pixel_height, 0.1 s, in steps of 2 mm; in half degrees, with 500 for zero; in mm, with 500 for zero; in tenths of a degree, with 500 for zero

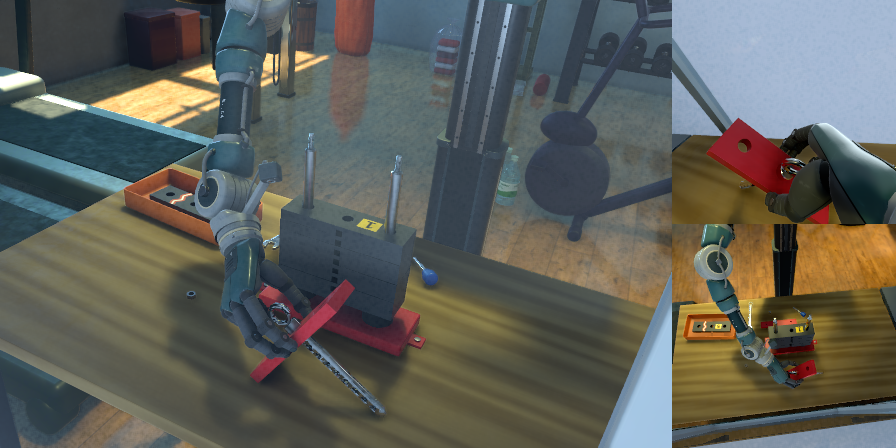R -13 507 612, 75 57 -33, -40 0 -92, 50, tips 15 15 124, 24 80 125, 6 80 125, -10 40 60, -21 39 54. Base. Camera 1395, 4 49 87, 100 -7 0

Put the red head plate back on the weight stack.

R296329444500500500486t502531492i499483497m499482495r500501497l500500498 B500500500
